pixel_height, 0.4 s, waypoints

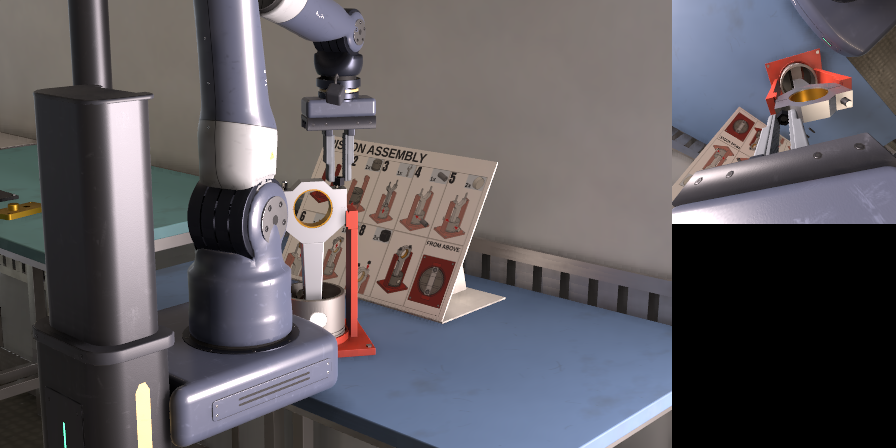R 4 339 1660, 0 100 0, -97 0 -24, 16. Base. Camera 624, 0 25 97, 100 0 0

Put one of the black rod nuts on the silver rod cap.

R338172284500553500515 B500500500
